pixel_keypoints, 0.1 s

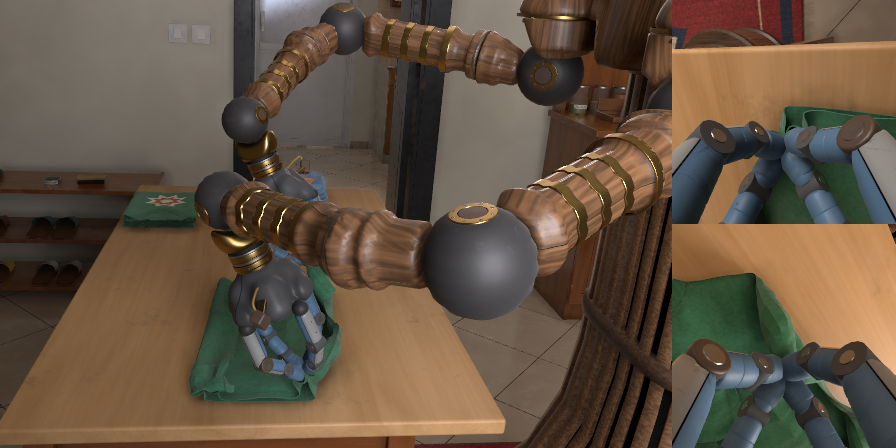R -56 64 1279, 37 88 31, 26 23 -94, 3, tips 0 -12 173, 11 -2 173, -2 11 173, -9 -1 171. L -49 214 1021, 37 87 32, -63 49 -60, 5, tips 0 14 175, 10 -1 173, 0 -10 173, -7 2 171. Base. Camera 584, 5 -94 -33

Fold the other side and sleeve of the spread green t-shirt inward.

R431469500458549498460552502t500510493i480502487m502480487r516501489 L426611500457714501466702498t500486490i480501487m500520486r516498489
